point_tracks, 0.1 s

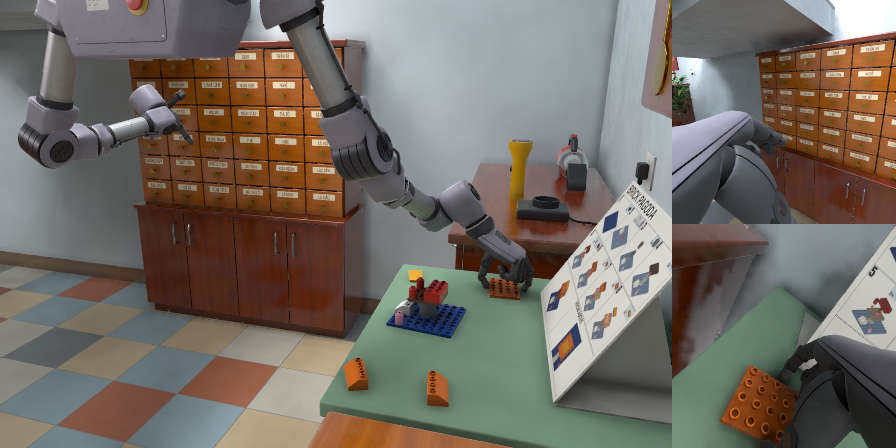R 378 140 1218, 2 96 28, 93 9 -35, 44, tips 14 6 120, 24 87 122, 5 43 74, -11 40 66, -27 38 59. L -460 -273 1641, 39 56 73, 53 51 -67, 96, tips 15 12 123, 26 -105 124, 5 -106 125, -16 -106 122, -40 -102 103. Base. Camera 496, -1 -96 -29
0: (508.2, 234.4, 1.184)
1: (489.5, 283.8, 1.229)
2: (519.1, 287.4, 1.207)
3: (0.014, 0.006, 0.120)
4: (0.024, 0.087, 0.122)
5: (0.005, 0.043, 0.074)
6: (-0.011, 0.040, 0.066)
7: (-0.027, 0.038, 0.059)
10: (157.1, 103.8, 1.553)
11: (189.0, 140.3, 1.602)
12: (175.8, 124.8, 1.680)
13: (0.015, 0.012, 0.123)
14: (0.026, -0.105, 0.124)
15: (0.005, -0.106, 0.125)
16: (-0.016, -0.106, 0.122)
17: (-0.040, -0.102, 0.103)
base: (0.000, 0.000, 0.000)

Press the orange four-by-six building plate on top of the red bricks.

0: (507.1, 236.1, 1.184)
1: (489.8, 285.7, 1.228)
2: (517.6, 289.0, 1.207)
3: (0.015, 0.010, 0.115)
4: (0.024, 0.083, 0.117)
5: (0.005, 0.043, 0.075)
6: (-0.011, 0.040, 0.065)
10: (156.9, 103.7, 1.553)
11: (188.8, 140.3, 1.602)
12: (175.6, 124.8, 1.680)
